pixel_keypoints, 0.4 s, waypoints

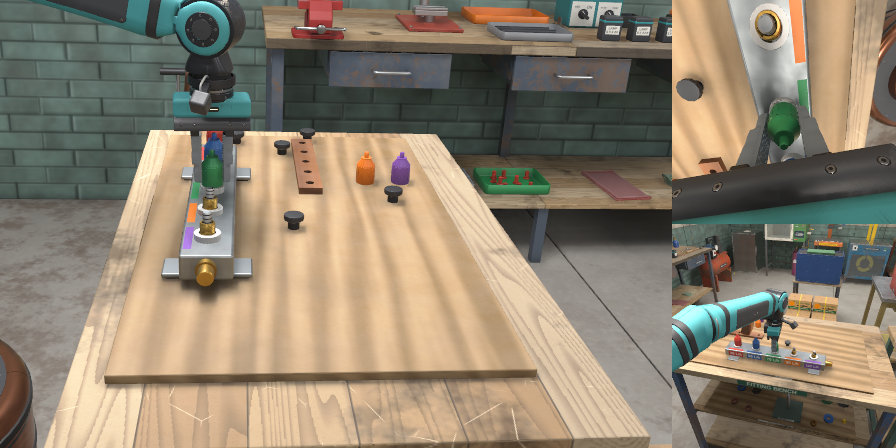R -188 -77 1264, -5 92 40, -98 3 -19, 31. Camera 525, 5 -92 -40

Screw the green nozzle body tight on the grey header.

R376308500386429485367417516
